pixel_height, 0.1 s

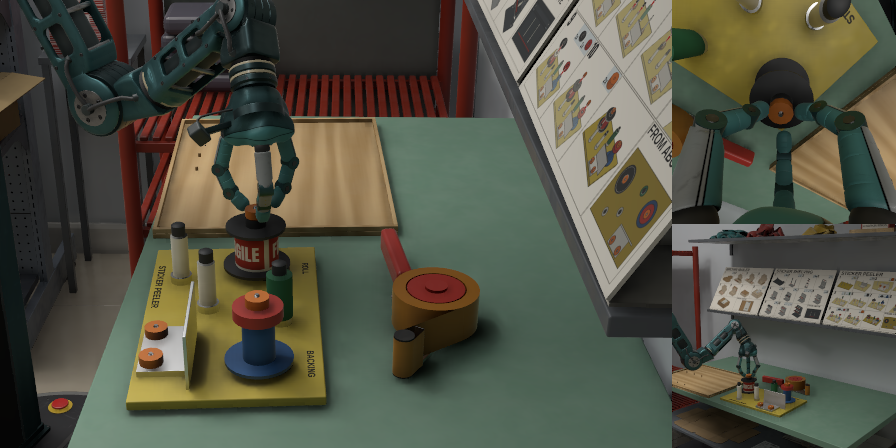R -98 576 1235, 1 100 0, -23 1 97, 33, tips 0 -27 153, 20 11 152, -21 12 152. Base. Camera 688, 0 44 90, 100 -1 0

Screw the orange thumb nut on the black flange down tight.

R250203111501492501499t500501499i502501501m500500500 B500500500
